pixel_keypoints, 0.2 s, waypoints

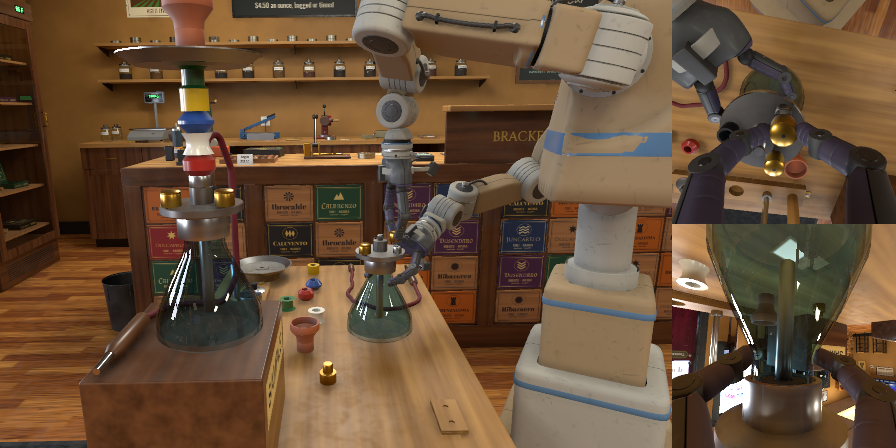R 95 110 1041, -67 58 -46, 65 16 -74, 49, tips 0 -33 146, 0 32 146. L 119 15 995, 1 97 22, 22 22 -95, 18, tips 0 17 145, 0 -17 146. Base. Camera 462, -1 -97 -22

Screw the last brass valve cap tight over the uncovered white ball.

R578528501536574496554584507t500524493i500465487 L562423501562513508559509494t500480490i500531484 B500500500
